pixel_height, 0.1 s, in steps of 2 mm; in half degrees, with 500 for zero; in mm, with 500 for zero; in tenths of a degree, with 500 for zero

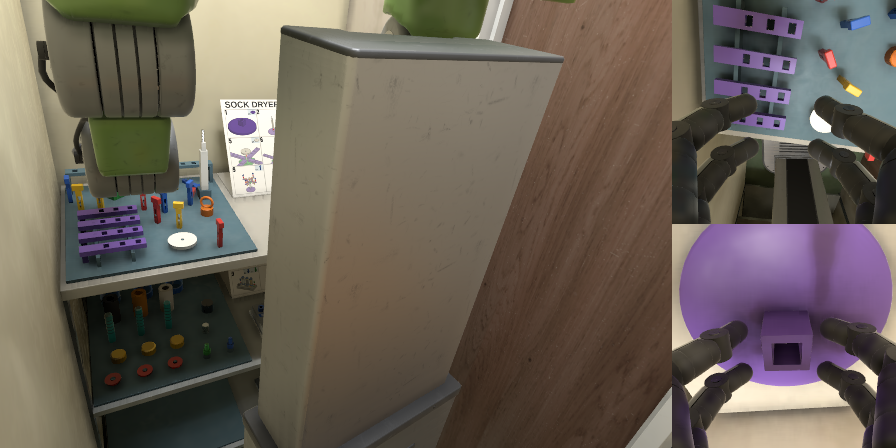R 83 577 1165, 19 98 9, -41 0 91, 50, tips 18 -33 147, 18 33 147, -18 33 147, -18 -33 147. L -433 391 931, 0 100 0, 81 0 58, 40, tips 18 29 146, 18 -27 147, -18 -27 147, -18 27 147. Base. Camera 1469, 6 49 87, 99 -13 0

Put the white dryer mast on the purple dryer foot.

R338195454500500500501t500500500i500500500m500500500r500499500 L123146539500500500502t500501500i500499500m500499500r500501500
